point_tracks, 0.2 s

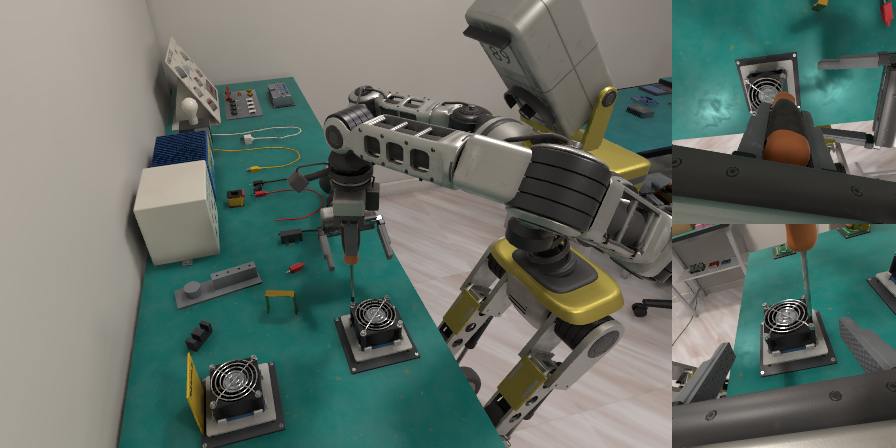R 48 69 863, 24 83 -50, -97 18 -18, 110. L 28 32 747, 4 81 59, 10 -59 80, 29. Base. Camera 694, -3 -80 -59
0: (343.9, 208.8, 0.924)
1: (389.7, 251.2, 0.875)
2: (327.7, 263.6, 0.852)
10: (350.0, 181.6, 0.677)
11: (352.1, 232.7, 0.767)
12: (350.1, 250.3, 0.728)
base: (0.000, 0.000, 0.000)

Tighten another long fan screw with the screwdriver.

0: (344.0, 208.8, 0.924)
1: (389.8, 251.2, 0.875)
2: (327.8, 263.6, 0.852)
10: (350.1, 181.4, 0.677)
11: (348.5, 237.8, 0.756)
12: (353.2, 244.5, 0.740)
